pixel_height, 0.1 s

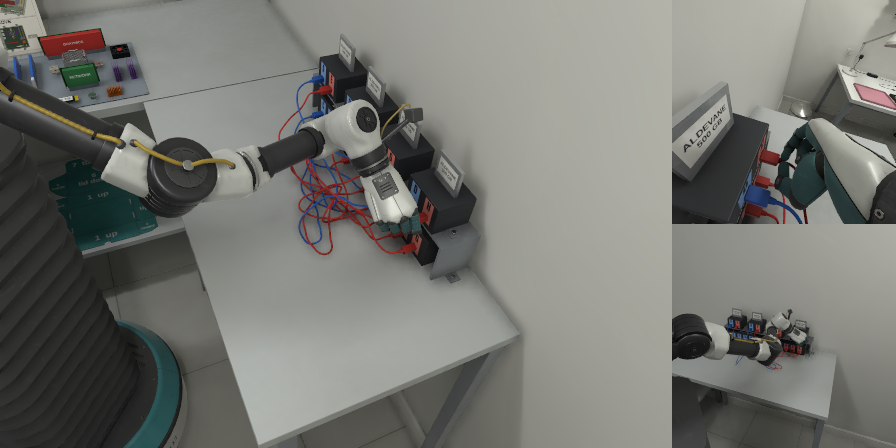R 179 709 634, 37 92 13, 32 0 -95, 0, tips 16 36 107, 19 53 108, 7 45 64, -10 42 57, -22 41 52. Base. Camera 825, 4 75 66, 100 -6 0

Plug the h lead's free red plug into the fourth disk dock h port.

R409224116500500500508t502493501i498511499m500499506r500499505l501499505
